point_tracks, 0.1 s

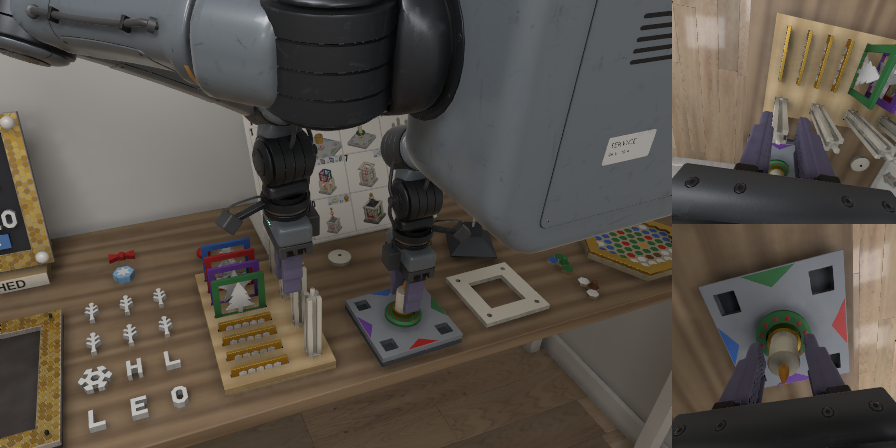R 124 129 1032, -2 83 55, 34 53 -78, 44. L -73 83 885, -1 83 56, -35 -53 78, 26. Base. Camera 749, 2 -83 -55
0: (410.1, 240.5, 0.965)
1: (396.3, 284.3, 1.056)
2: (411.7, 306.4, 1.007)
10: (285.1, 211.0, 0.818)
11: (283.6, 267.9, 0.903)
12: (292.1, 285.7, 0.867)
base: (0.000, 0.000, 0.000)

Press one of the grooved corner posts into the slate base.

0: (412.5, 230.4, 0.955)
1: (398.3, 275.5, 1.046)
2: (414.0, 297.4, 0.996)
10: (297.3, 206.2, 0.821)
11: (294.7, 263.3, 0.905)
12: (303.6, 281.0, 0.870)
